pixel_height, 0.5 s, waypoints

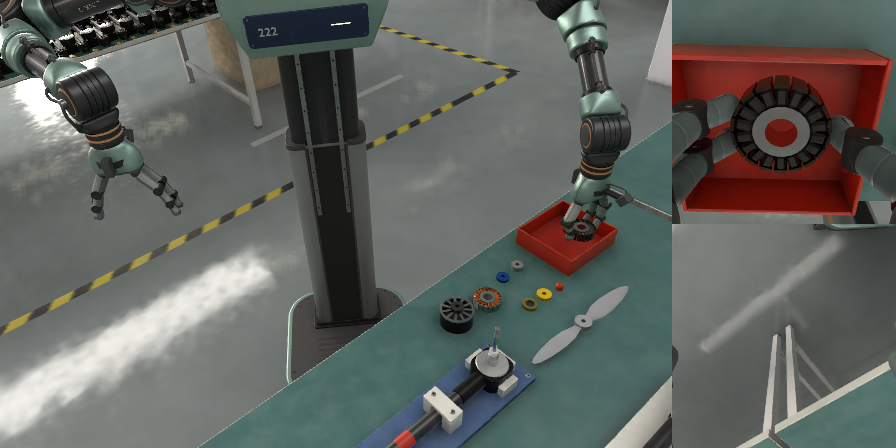R -431 573 783, 0 100 0, 100 0 4, 126, tips 0 -75 146, 12 74 147, -12 74 147. L 459 790 882, 0 100 1, -83 1 -55, 50, tips 0 33 145, 12 -34 147, -12 -33 147. Base. Camera 868, -6 64 77, 100 10 0

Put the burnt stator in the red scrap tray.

R136208294500500500500 L581244030499496500485t500487497i500512498m500511498 B500500500
